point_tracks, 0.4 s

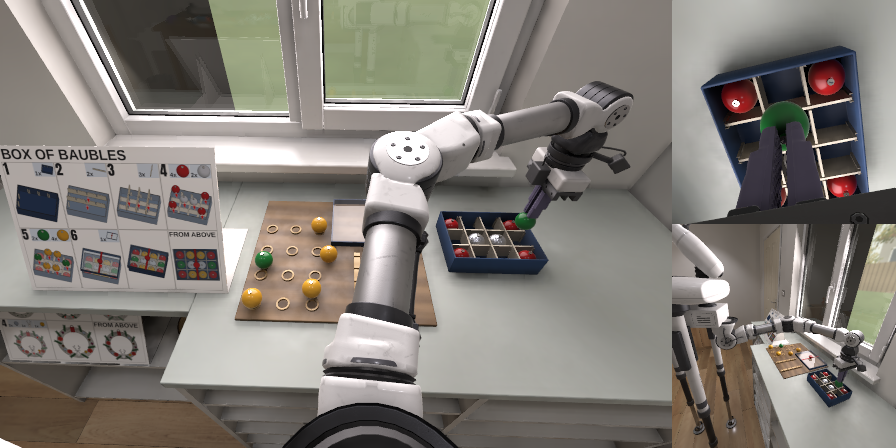R 420 -29 639, 0 71 71, -3 71 -71, 6. Base. Head 16 45. Camera 559, 0 -71 -71
0: (561.9, 161.5, 0.554)
1: (529.0, 205.4, 0.648)
2: (534.3, 213.6, 0.629)
base: (0.000, 0.000, 0.000)
head: (0.279, 0.787)

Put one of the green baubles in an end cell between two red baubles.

0: (565.0, 166.7, 0.562)
1: (532.3, 209.1, 0.657)
2: (537.7, 217.5, 0.638)
